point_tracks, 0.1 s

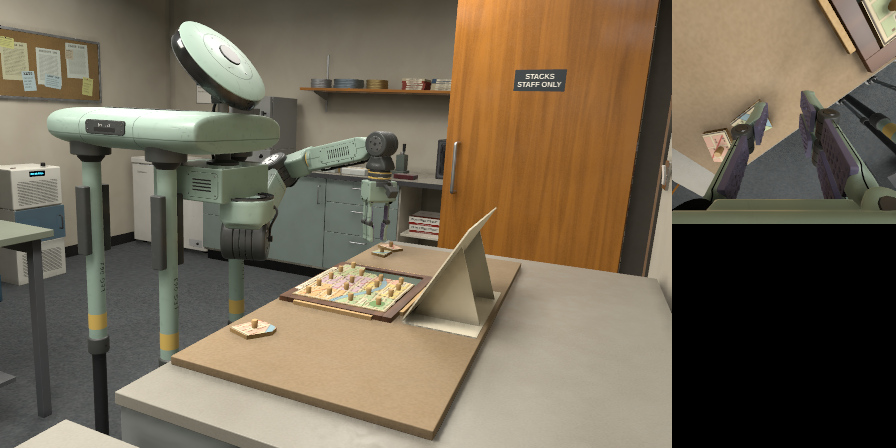R 110 27 1488, -5 98 19, -91 3 -41, 34. Base. Camera 403, 4 -98 -20
0: (377.8, 189.7, 1.466)
1: (383.5, 232.5, 1.499)
2: (366.2, 233.2, 1.477)
base: (0.000, 0.000, 0.000)

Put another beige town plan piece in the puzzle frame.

0: (383.2, 188.4, 1.506)
1: (388.9, 230.0, 1.540)
2: (372.0, 230.7, 1.519)
